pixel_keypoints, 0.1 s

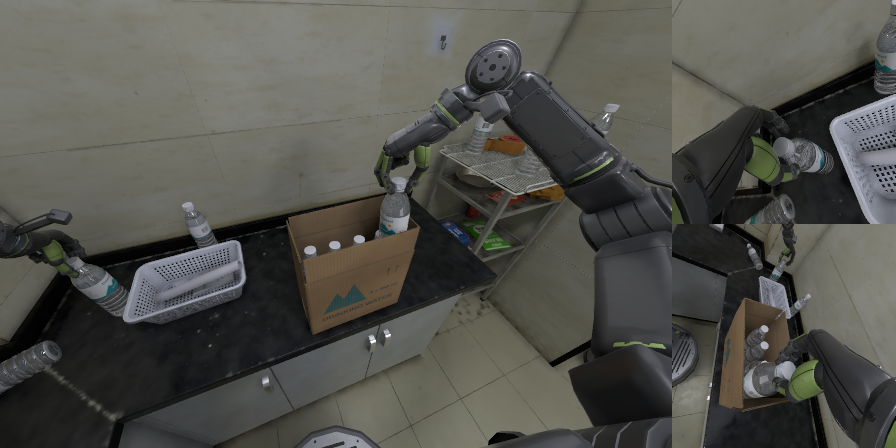R 130 -77 462, 3 76 65, -99 -8 14, 18, tips 15 31 124, 24 61 125, 6 67 125, -10 43 56, -22 42 51. L -659 101 566, 1 76 65, 58 53 -62, 51, tips 15 -14 124, 24 -80 125, 6 -80 126, -10 -40 66, -22 -39 59. Base. Head -12 41. Camera 1440, 0 -76 -65

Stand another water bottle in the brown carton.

R570387557567468550556467545t501523492i499493498m499483492r500500500l500500500 L198505502238572502242545501t500500500i500500500m500500500r500500500l501500499 B500500500
